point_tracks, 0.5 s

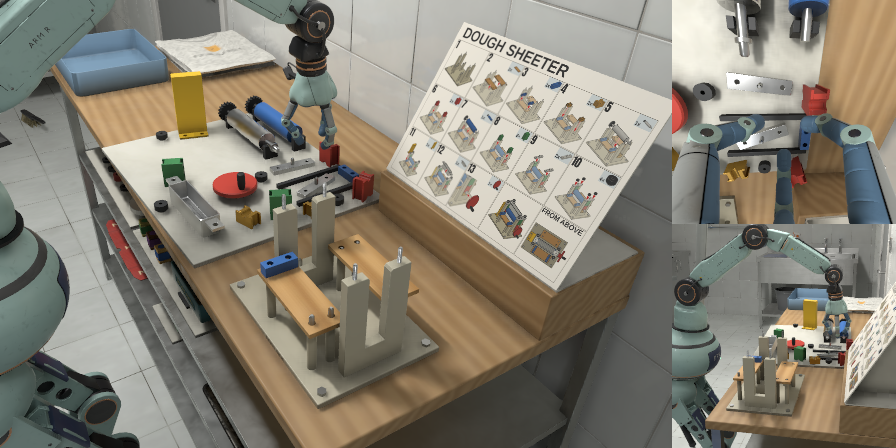R -42 -182 1276, 4 79 62, 99 -9 6, 46, tips 0 -33 146, 26 15 145, -26 15 145. Base. Camera 660, 2 -83 -56
0: (311.7, 83.5, 1.201)
1: (299.4, 137.9, 1.274)
2: (330.8, 135.2, 1.278)
3: (0.000, -0.033, 0.146)
4: (0.026, 0.015, 0.145)
5: (-0.026, 0.015, 0.145)
base: (0.000, 0.000, 0.000)

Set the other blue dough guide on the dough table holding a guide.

0: (332.3, 90.2, 1.198)
1: (322.7, 145.5, 1.265)
2: (344.2, 141.7, 1.276)
3: (0.000, -0.022, 0.144)
4: (0.014, 0.008, 0.143)
5: (-0.015, 0.008, 0.143)
